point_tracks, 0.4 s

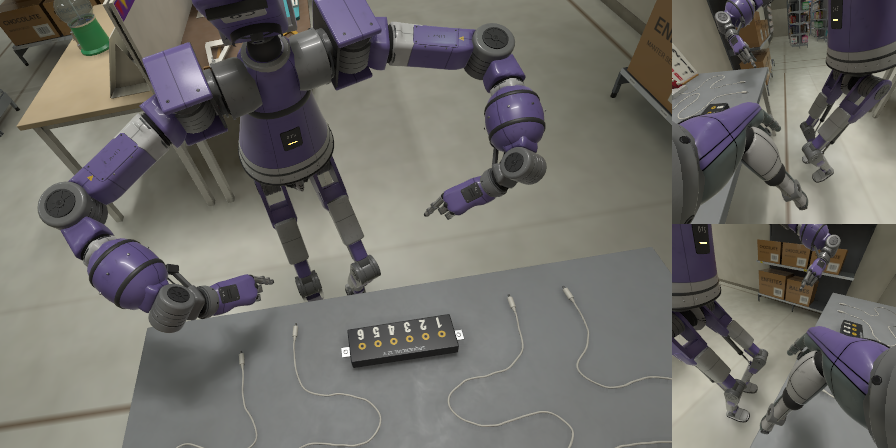R -210 155 979, 1 22 97, 95 -31 6, 72, tips 15 -12 123, 15 105 124, 6 44 74, -10 40 66. L 282 -48 1044, -2 24 97, 92 -37 11, 72, tips 15 12 123, 15 -105 124, 6 -43 74, -10 -40 66. Base. Camera 941, -15 -62 -77
0: (232.7, 284.7, 0.862)
1: (226.8, 295.1, 0.976)
2: (264.3, 282.5, 0.981)
3: (0.015, -0.012, 0.123)
4: (0.015, 0.105, 0.124)
5: (0.006, 0.044, 0.074)
6: (-0.010, 0.040, 0.066)
10: (462.8, 188.6, 0.927)
11: (463.6, 197.2, 1.049)
12: (431.1, 210.6, 1.038)
13: (0.015, 0.012, 0.123)
14: (0.015, -0.105, 0.124)
15: (0.006, -0.043, 0.074)
16: (-0.010, -0.040, 0.066)
base: (0.000, 0.000, 0.000)

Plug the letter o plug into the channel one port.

0: (232.9, 284.8, 0.861)
1: (226.9, 295.1, 0.976)
2: (264.5, 282.5, 0.981)
4: (0.015, 0.106, 0.124)
5: (0.006, 0.043, 0.074)
10: (463.1, 188.7, 0.927)
11: (463.8, 197.3, 1.049)
12: (431.2, 210.7, 1.038)
14: (0.015, -0.106, 0.124)
base: (0.075, 0.058, -0.122)
